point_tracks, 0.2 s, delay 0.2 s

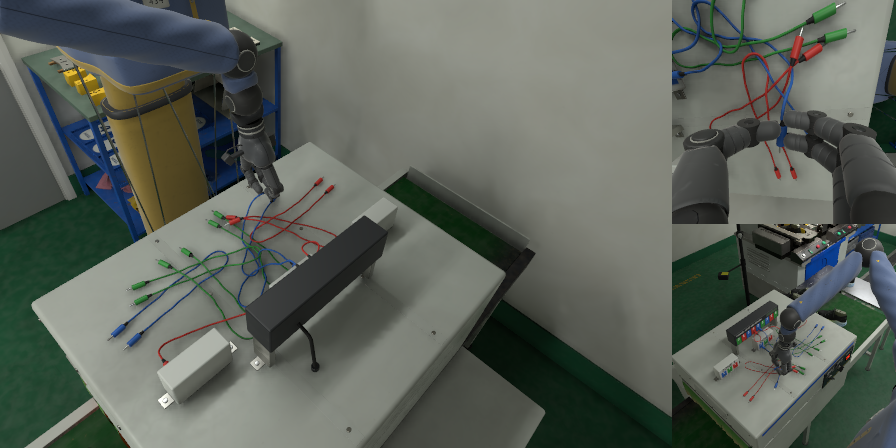R -176 -83 1136, 7 70 71, -60 -54 59, 2, tips 0 -15 159, 15 8 160, -15 11 161. Base. Camera 887, 9 -66 -74
0: (256.3, 151.5, 1.051)
1: (267.7, 192.4, 1.129)
2: (263.2, 188.0, 1.143)
3: (0.000, -0.015, 0.159)
4: (0.015, 0.008, 0.160)
5: (-0.015, 0.011, 0.161)
base: (0.000, 0.000, 0.000)

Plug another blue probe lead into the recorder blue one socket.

0: (280.7, 158.3, 0.994)
1: (280.5, 205.8, 1.056)
2: (281.6, 201.1, 1.073)
3: (0.000, 0.001, 0.149)
4: (0.015, -0.004, 0.152)
5: (-0.015, -0.003, 0.153)
base: (0.000, 0.000, -0.001)
